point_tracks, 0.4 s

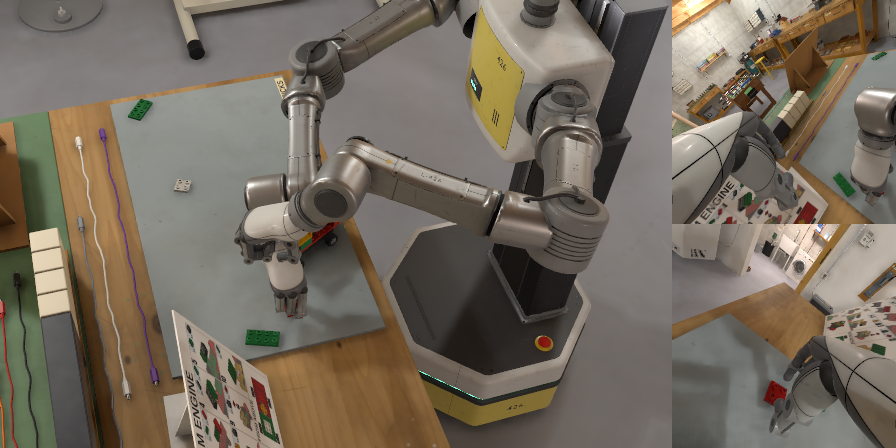R -86 156 1819, -4 65 76, 32 73 -60, 16, tips 16 28 122, 18 74 123, 7 47 80, -11 44 71. L -109 55 1520, -4 65 76, 99 13 -6, 12, tips 16 -31 122, 18 -71 124, 7 -47 80, -11 -43 71. Base. Camera 1518, 4 -65 -76
0: (291.4, 265.2, 1.727)
1: (288.4, 295.6, 1.830)
2: (293.8, 310.0, 1.808)
3: (0.016, 0.028, 0.122)
4: (0.018, 0.074, 0.123)
5: (0.007, 0.047, 0.080)
6: (-0.011, 0.044, 0.071)
10: (267.1, 208.1, 1.429)
11: (278.0, 257.9, 1.519)
12: (258.7, 255.2, 1.521)
13: (0.016, -0.031, 0.122)
14: (0.018, -0.071, 0.124)
15: (0.007, -0.047, 0.080)
16: (-0.011, -0.043, 0.071)
base: (0.000, 0.000, 0.000)

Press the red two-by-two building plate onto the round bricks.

0: (291.1, 268.3, 1.736)
1: (288.9, 300.5, 1.835)
2: (292.7, 310.7, 1.820)
3: (0.017, 0.036, 0.122)
4: (0.018, 0.067, 0.123)
5: (0.007, 0.048, 0.079)
10: (267.1, 208.0, 1.429)
11: (278.1, 257.8, 1.519)
12: (258.7, 255.1, 1.521)
13: (0.017, -0.031, 0.122)
14: (0.018, -0.070, 0.123)
15: (0.007, -0.047, 0.079)
16: (-0.011, -0.044, 0.070)
